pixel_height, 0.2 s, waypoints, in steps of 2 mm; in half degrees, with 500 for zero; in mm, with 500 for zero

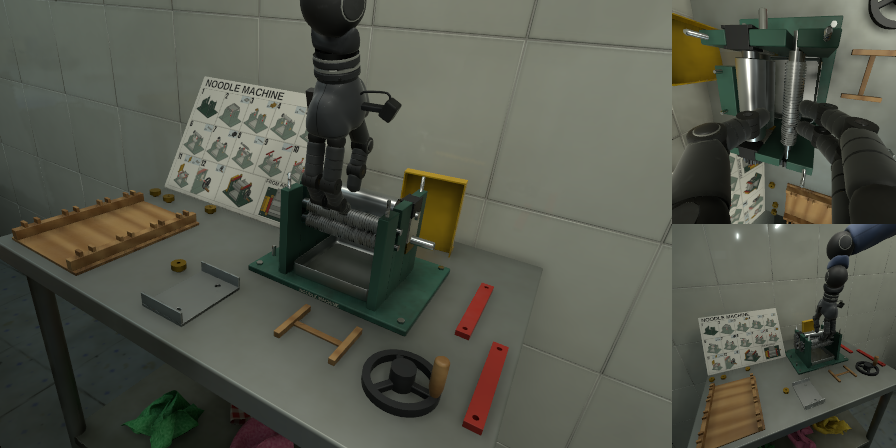R 32 219 608, 14 96 24, -49 28 -82, 36, tips 0 -30 178, 15 29 179, -15 28 179. Camera 1193, 4 42 91, 100 -8 0

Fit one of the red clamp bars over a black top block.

R343189487500500500580t500454503i500550502m500550502
